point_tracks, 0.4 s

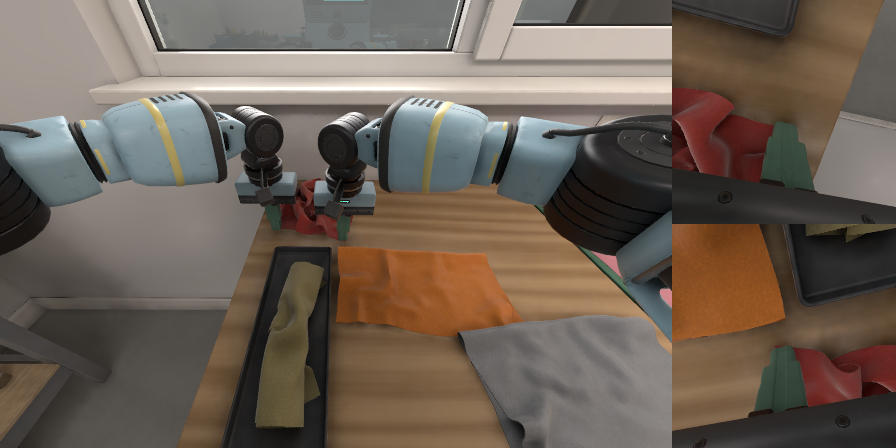R 15 22 506, -1 74 68, -100 -2 0, 0. L -137 -1 531, -1 74 67, -100 -1 0, 0. Base. Head 0 42. Camera 1148, 0 -74 -67
0: (343.7, 186.7, 0.425)
1: (346.5, 233.0, 0.506)
2: (337.3, 232.8, 0.506)
10: (265.2, 176.7, 0.451)
11: (270.9, 222.6, 0.531)
12: (279.6, 222.7, 0.531)
base: (0.000, 0.000, 0.000)
head: (-0.002, 0.733)

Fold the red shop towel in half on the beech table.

0: (352.9, 187.2, 0.427)
1: (354.2, 233.3, 0.508)
2: (345.0, 233.1, 0.508)
10: (264.9, 178.6, 0.449)
11: (270.7, 224.4, 0.529)
12: (279.4, 224.4, 0.530)
